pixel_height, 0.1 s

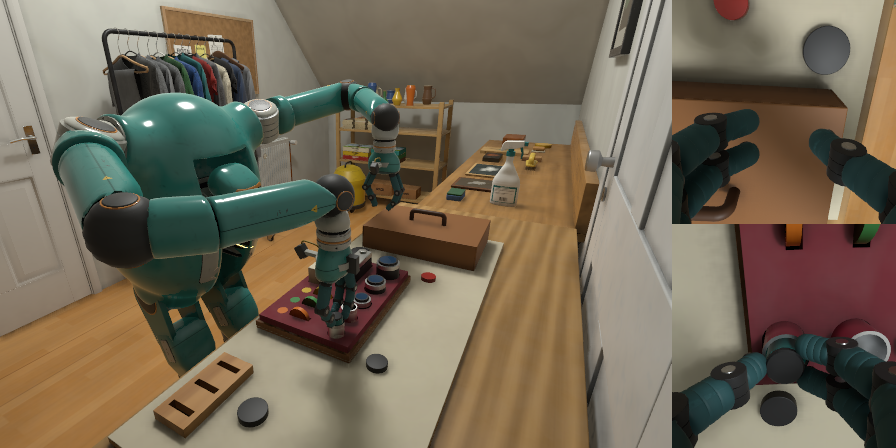R -8 420 587, 0 100 1, 48 -1 88, 17, tips 0 -19 145, 12 15 147, -12 15 147. L 127 342 1007, 0 100 0, -87 0 49, 30, tips 0 24 145, 12 -23 147, -12 -23 147. Base. Camera 508, -1 37 93, 100 2 0

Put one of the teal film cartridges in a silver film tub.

R334315089500500500505t500497500i500503500m500503500 L382202166500500500501t500500500i500500500m500501500 B500500500
